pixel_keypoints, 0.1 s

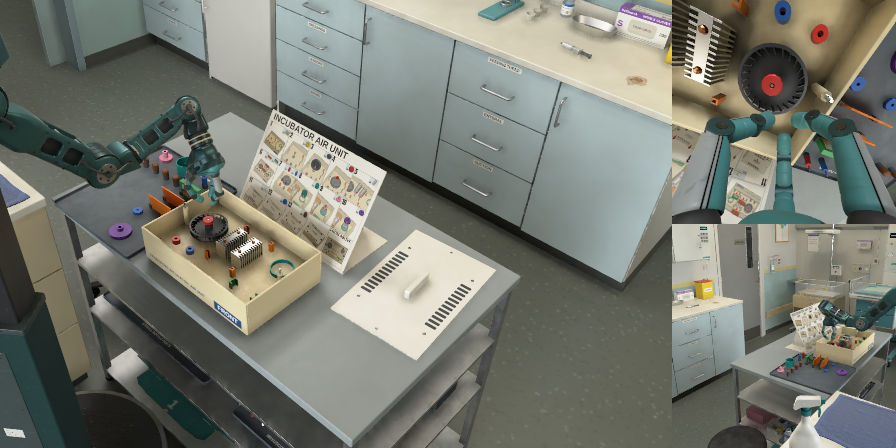R -343 -72 1879, -5 80 60, -69 -46 56, 22, tips 0 -21 151, 16 9 151, -16 9 151. Base. Camera 1308, 4 -76 -65

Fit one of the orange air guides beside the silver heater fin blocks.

R355391509366453510353442509t500497501i504502502m496503502 B500500500
